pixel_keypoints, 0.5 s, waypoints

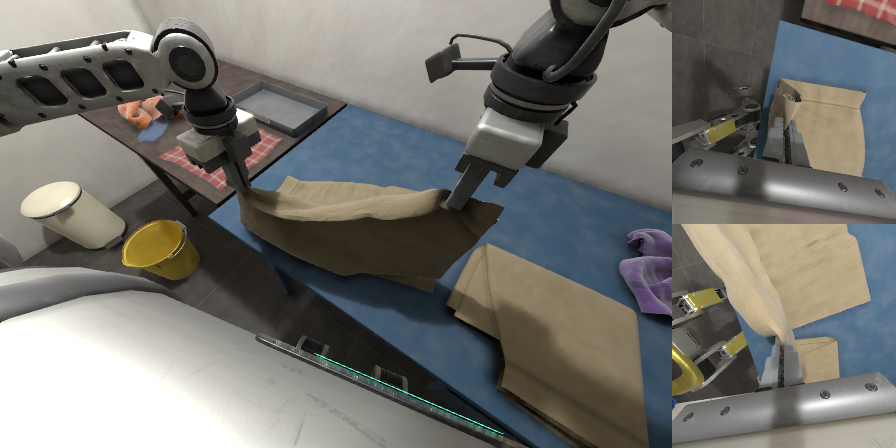R 165 -37 301, -1 58 81, 55 -68 50, 4. L -184 -78 437, -2 60 80, 55 -66 51, 5. Base. Head 20 55. Camera 1248, 0 -57 -82

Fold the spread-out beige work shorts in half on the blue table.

R671321704619445643622434633 L403341568422425542415433546
